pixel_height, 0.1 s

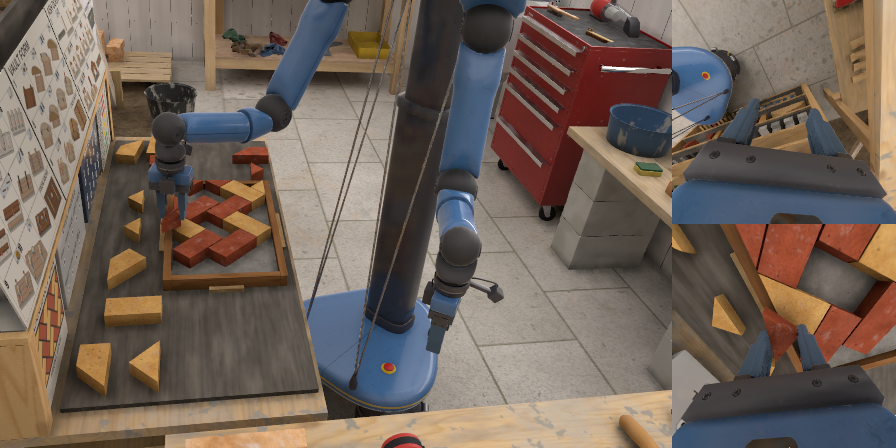R -315 862 1324, 0 100 1, 100 0 -3, 38. L 298 880 975, 0 100 0, -37 0 -93, 66. Base. Camera 971, 5 54 84, 100 -10 0

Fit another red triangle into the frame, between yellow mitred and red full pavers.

R177219107499480499483 L437334091 B500500500
